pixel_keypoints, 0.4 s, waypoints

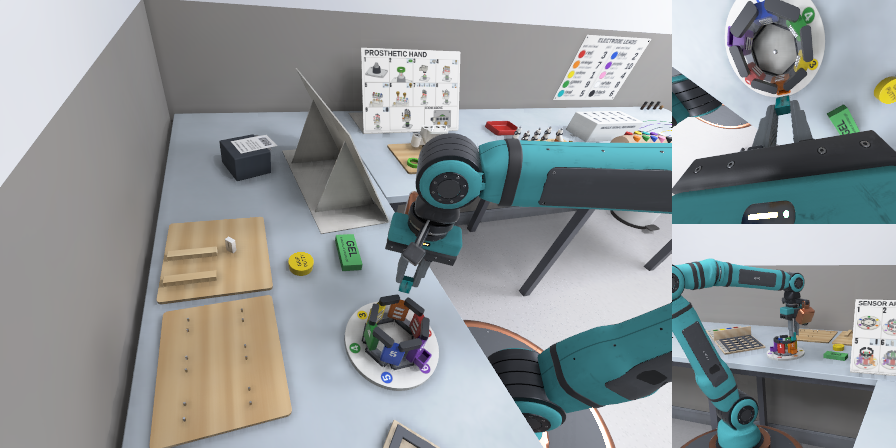R 131 96 611, -11 75 65, -96 -24 12, 19. Camera 1353, 10 -75 -65

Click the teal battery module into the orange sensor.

R583531549571600545560596541
